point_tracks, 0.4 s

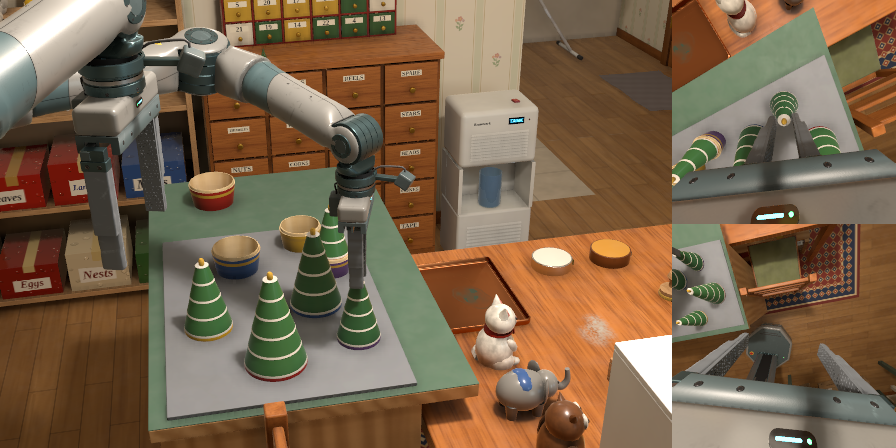R -228 4 1004, 2 88 47, -14 47 -87, 128. L 38 91 1550, 3 88 47, -14 46 -87, 30. Base. Camera 947, -3 -88 -47
0: (120.4, 128.5, 0.948)
1: (155.7, 198.2, 1.069)
2: (111.3, 259.3, 0.939)
10: (355.8, 213.8, 1.494)
11: (355.1, 281.9, 1.529)
12: (358.5, 267.3, 1.572)
base: (0.000, 0.000, 0.000)

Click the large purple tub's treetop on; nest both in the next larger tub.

0: (120.4, 128.8, 0.948)
1: (155.7, 198.4, 1.068)
2: (111.4, 259.7, 0.939)
10: (355.6, 214.5, 1.495)
11: (356.1, 278.0, 1.542)
12: (357.4, 272.1, 1.559)
